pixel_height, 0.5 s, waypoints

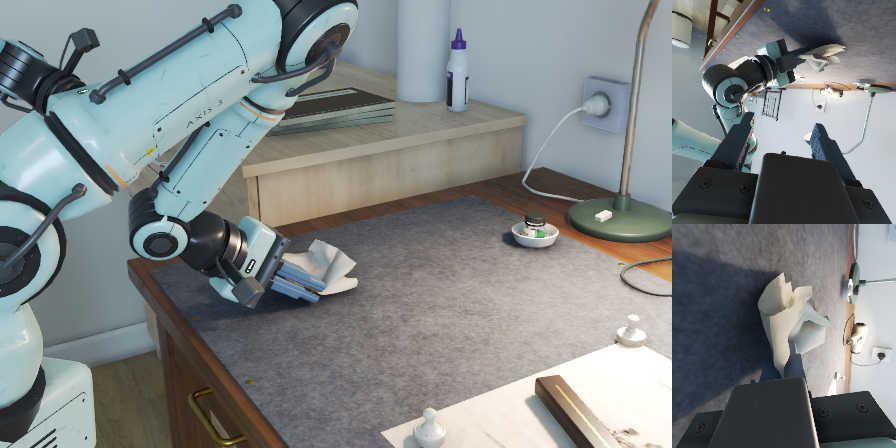R -46 443 896, 72 57 40, 50 -82 27, 7. L -254 270 961, 82 38 -43, 47 0 88, 70. Camera 464, -1 37 93, 100 3 0

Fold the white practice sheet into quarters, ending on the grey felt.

R308287020499500502498
